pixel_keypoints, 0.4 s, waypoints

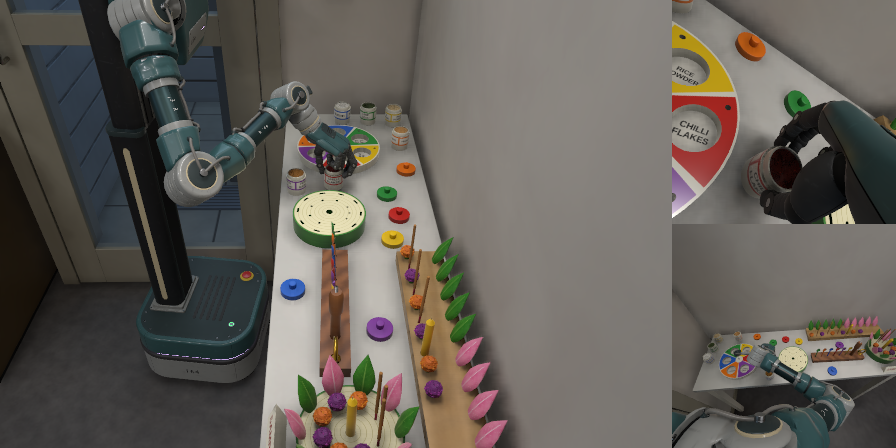R -5 -137 1395, -2 77 63, 99 11 -11, 42, tips 15 17 124, 24 74 125, 6 75 125, -10 40 62, -21 40 55. Base. Camera 841, 2 -77 -64

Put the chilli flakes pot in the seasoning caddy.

R498343487488405487507407488t501518497i499490498m500491498r500500496l500500498
